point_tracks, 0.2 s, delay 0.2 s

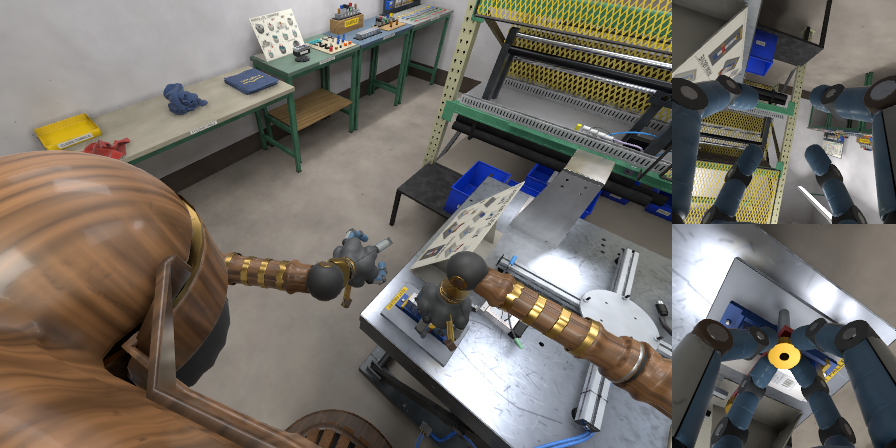R 274 283 805, 0 66 75, -57 -62 54, 25, tips 0 -22 179, 22 0 178, 0 23 179, -22 -1 178. L 109 85 845, 47 -13 87, -71 53 46, 72, tips 0 46 179, 46 0 179, 0 -45 178, -45 0 179. Base. Camera 924, 0 -65 -76
0: (442.9, 303.5, 0.714)
1: (436.7, 328.4, 0.793)
2: (425.0, 315.8, 0.817)
3: (0.000, -0.022, 0.179)
4: (0.022, 0.000, 0.178)
5: (0.000, 0.023, 0.179)
6: (-0.022, -0.001, 0.178)
10: (355.1, 261.1, 0.741)
11: (359.8, 258.5, 0.867)
12: (383.4, 243.6, 0.824)
13: (0.000, 0.046, 0.179)
14: (0.046, 0.000, 0.179)
15: (0.000, -0.045, 0.178)
16: (-0.045, 0.000, 0.179)
base: (0.000, 0.000, 0.000)

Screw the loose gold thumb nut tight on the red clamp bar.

0: (442.8, 303.0, 0.714)
1: (430.7, 326.7, 0.795)
2: (430.9, 316.7, 0.814)
3: (0.000, -0.007, 0.171)
4: (0.004, -0.001, 0.168)
5: (0.001, 0.002, 0.167)
6: (-0.004, 0.001, 0.168)
10: (355.1, 261.2, 0.741)
11: (359.8, 258.6, 0.867)
12: (383.5, 243.6, 0.824)
14: (0.046, 0.001, 0.179)
16: (-0.046, -0.001, 0.178)
